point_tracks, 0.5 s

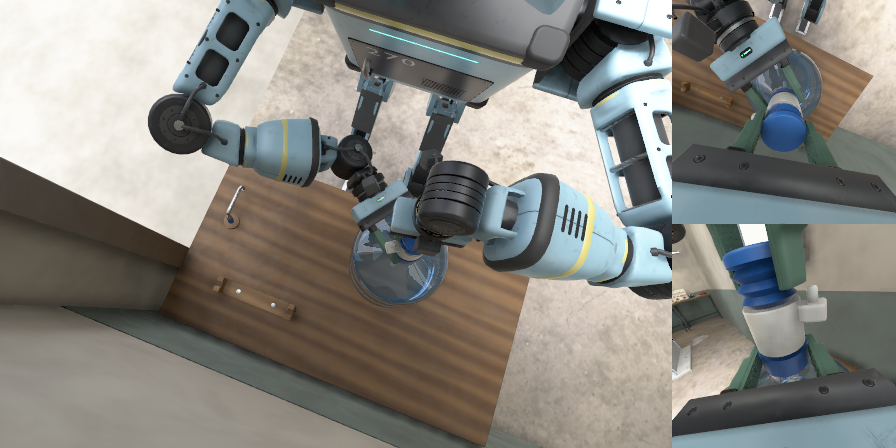R 139 46 741, 53 84 -7, -84 52 -15, 58. L 138 22 657, 0 25 97, 98 19 -5, 53. Base. Camera 1053, 0 -24 -97
0: (373.8, 194.7, 0.750)
1: (424.0, 236.7, 0.747)
2: (390.8, 258.1, 0.735)
10: (433.7, 217.7, 0.541)
11: (437.4, 240.3, 0.656)
12: (395.1, 232.1, 0.659)
base: (0.000, 0.000, 0.000)

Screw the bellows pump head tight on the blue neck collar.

0: (373.8, 194.9, 0.751)
1: (421.7, 238.2, 0.748)
2: (392.8, 256.8, 0.738)
10: (433.9, 219.1, 0.542)
11: (424.9, 256.0, 0.650)
12: (409.3, 218.6, 0.666)
